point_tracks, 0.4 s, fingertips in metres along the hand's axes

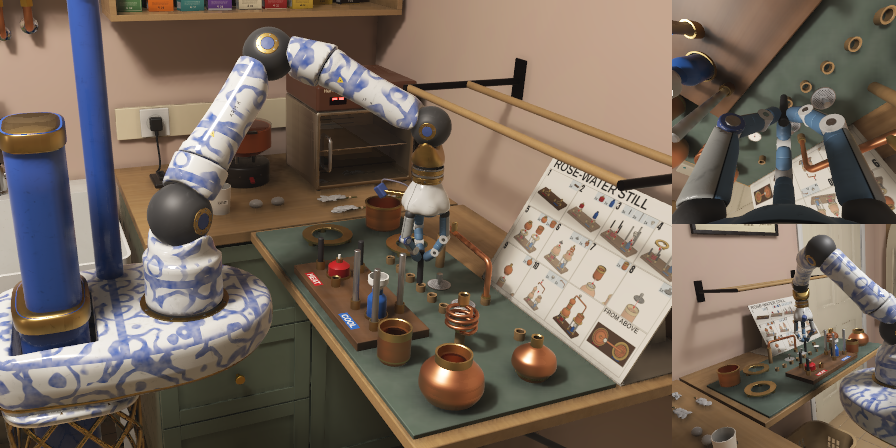R 167 56 1434, -2 92 38, 80 -22 56, 6, tips 0 -12 146, 10 6 146, -8 5 146. Base. Camera 708, 3 -92 -38
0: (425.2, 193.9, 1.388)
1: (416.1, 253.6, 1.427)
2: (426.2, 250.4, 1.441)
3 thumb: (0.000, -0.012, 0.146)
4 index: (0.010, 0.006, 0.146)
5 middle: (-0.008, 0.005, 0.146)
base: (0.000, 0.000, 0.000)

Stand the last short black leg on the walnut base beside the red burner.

0: (375.2, 179.3, 1.388)
1: (368.2, 238.9, 1.428)
2: (376.1, 236.7, 1.440)
3 thumb: (0.000, -0.001, 0.140)
4 index: (-0.005, -0.003, 0.137)
5 middle: (0.007, -0.004, 0.136)
